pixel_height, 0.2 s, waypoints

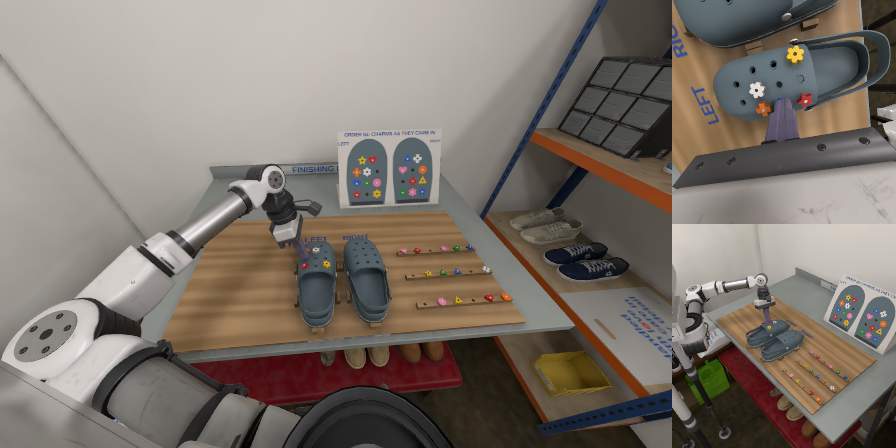R -87 461 401, 29 95 -13, 3 -14 -99, 0. Base. Camera 571, 0 66 75, 100 0 0

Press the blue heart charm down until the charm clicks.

R302251116499500499510 B499500500
